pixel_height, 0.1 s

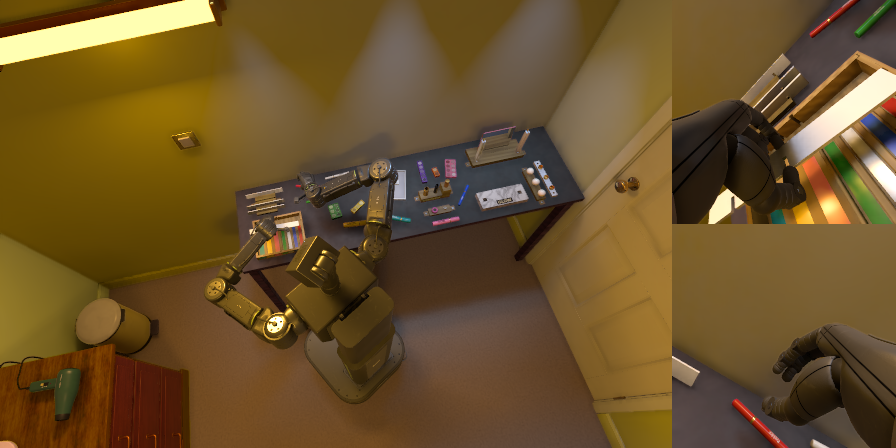R -283 1468 967, -34 87 35, -18 -43 89, 24, tips 13 21 105, 20 57 105, 6 58 105, -8 34 56, -18 32 50. L -409 1529 772, -5 100 -2, 22 -1 -97, 11, tips 15 -23 90, 14 -55 91, 5 -37 53, -9 -36 47, -18 -35 43. Base. Camera 1586, -8 89 45, 100 8 0

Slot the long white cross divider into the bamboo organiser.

R300183123501497499499i501500500m500500500l500500500 L269229077489486486489t500495498i501507498m500500500r500500500l500500500 B500500500
